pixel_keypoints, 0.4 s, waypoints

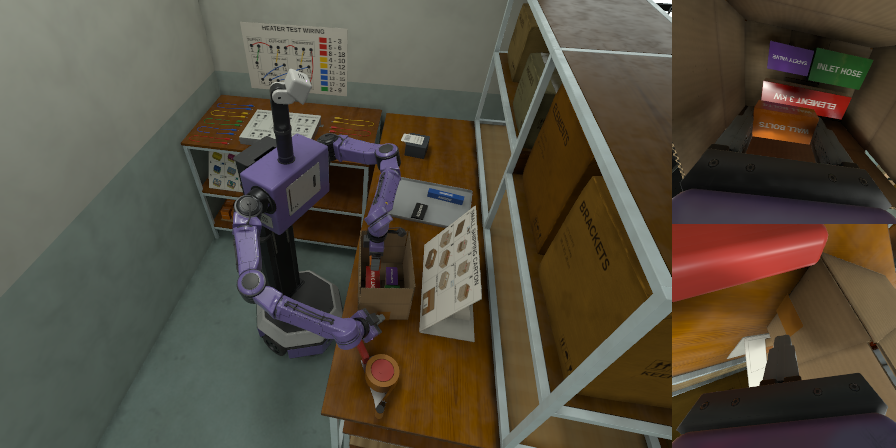R 152 330 1338, 58 -1 82, -55 -75 38, 0. L 144 128 1436, 1 69 72, -6 72 -69, 75. Base. Camera 1276, -1 -69 -72

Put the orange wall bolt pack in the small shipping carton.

R525652500 L539539542537582543536556536 B500500500
